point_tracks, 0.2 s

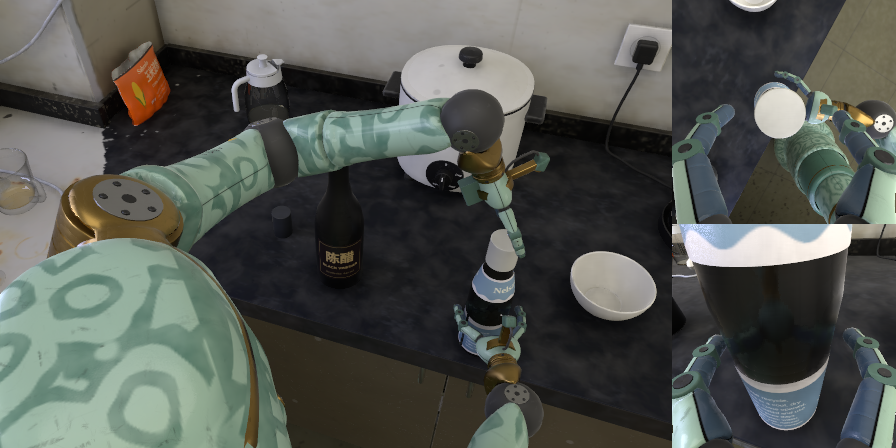R 219 124 836, 4 -57 82, 100 2 -4, 75, tips 0 -43 96, 0 43 97. L 215 7 722, 42 67 61, 10 64 -76, 63, tips 0 37 96, 0 -37 97. Camera 763, -1 -71 -71
0: (504.0, 375.4, 0.737)
1: (454.0, 308.8, 0.837)
2: (521.1, 310.5, 0.834)
3: (0.000, -0.043, 0.096)
4: (0.000, 0.043, 0.097)
10: (483.3, 157.2, 0.648)
11: (520.0, 251.7, 0.690)
12: (497.9, 208.2, 0.754)
13: (0.000, 0.037, 0.096)
14: (0.000, -0.037, 0.097)

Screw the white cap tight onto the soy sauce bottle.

0: (503.9, 375.3, 0.737)
1: (453.8, 308.7, 0.837)
2: (521.2, 310.4, 0.834)
3: (0.000, -0.043, 0.097)
4: (0.000, 0.044, 0.097)
10: (505.5, 147.7, 0.634)
11: (527.2, 246.9, 0.684)
12: (494.7, 204.3, 0.746)
